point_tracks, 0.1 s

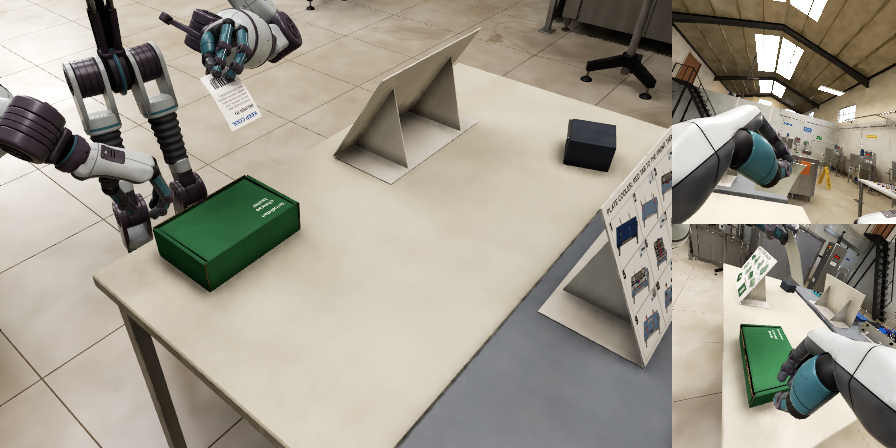R -366 -33 1077, 0 66 76, 98 -15 13, 18, tips 21 38 153, 30 77 155, 6 77 155. L -221 -285 1078, 0 86 -51, -72 35 60, 0, tips 22 -50 152, 30 -64 154, 6 -73 152. Base. Camera 1618, 0 -77 -63
0: (124.4, 158.6, 0.987)
1: (131.5, 207.1, 1.075)
2: (152.3, 204.1, 1.080)
3: (0.021, 0.038, 0.153)
4: (0.030, 0.077, 0.155)
5: (0.006, 0.077, 0.155)
10: (224.4, 28.8, 1.138)
11: (215.0, 75.1, 1.084)
12: (221.3, 69.7, 1.072)
13: (0.022, -0.050, 0.152)
14: (0.030, -0.064, 0.154)
15: (0.006, -0.073, 0.152)
base: (0.000, 0.000, 0.000)

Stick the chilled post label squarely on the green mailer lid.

0: (129.7, 160.9, 0.986)
1: (135.8, 210.6, 1.071)
2: (156.7, 206.6, 1.079)
3: (0.021, 0.039, 0.153)
5: (0.006, 0.078, 0.155)
10: (223.2, 40.6, 1.146)
11: (213.7, 87.2, 1.091)
12: (219.9, 81.9, 1.079)
13: (0.027, -0.062, 0.148)
14: (0.029, -0.052, 0.149)
15: (0.006, -0.071, 0.152)
